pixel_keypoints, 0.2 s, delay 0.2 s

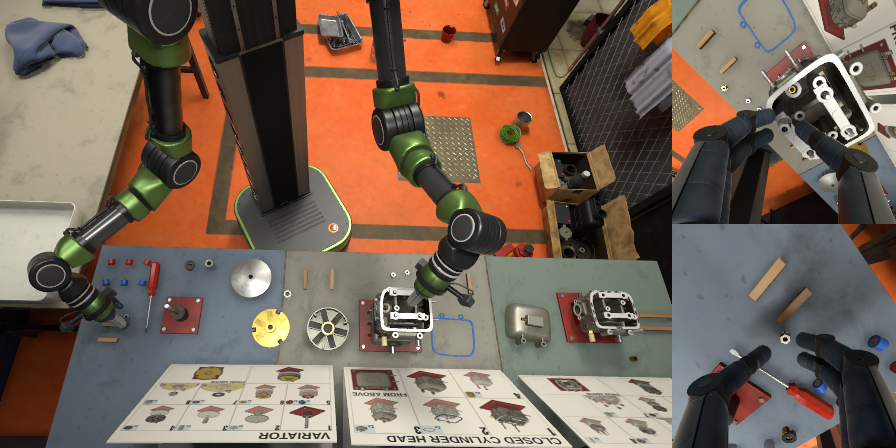R -563 235 997, -4 41 91, -74 -63 25, 25, tips 0 -22 145, 12 20 147, -12 20 147. L 187 148 849, -4 40 92, -69 65 -31, 20, tips 0 20 146, 12 -17 147, -12 -17 147. Base. Camera 1080, 4 -41 -91

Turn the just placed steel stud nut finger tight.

R260618500291644499278623501t500500501i500500500m500500500 L599577499584616495582584502t500500500i500500500m500500500 B500500500
